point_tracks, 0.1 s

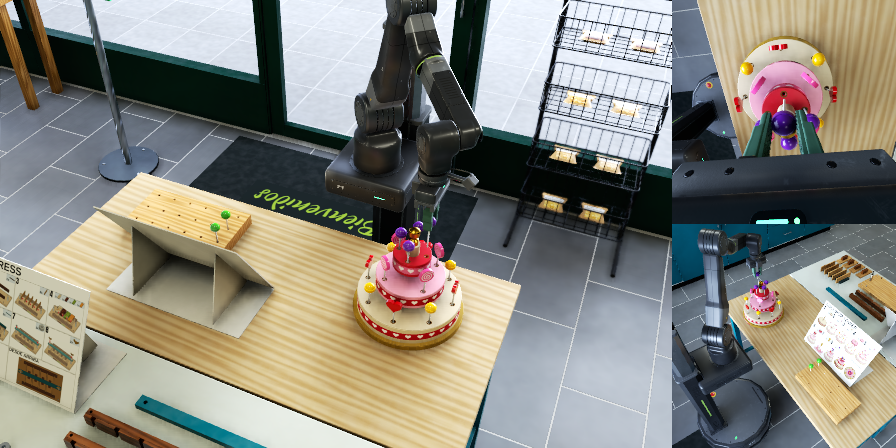R 221 -7 1585, 3 77 64, -44 59 -68, 27. Base. Camera 1346, -1 -76 -65
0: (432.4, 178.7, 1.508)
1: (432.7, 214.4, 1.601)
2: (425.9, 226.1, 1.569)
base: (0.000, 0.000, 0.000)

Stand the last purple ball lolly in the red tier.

0: (432.3, 184.3, 1.519)
1: (430.7, 222.7, 1.602)
2: (427.8, 227.7, 1.589)
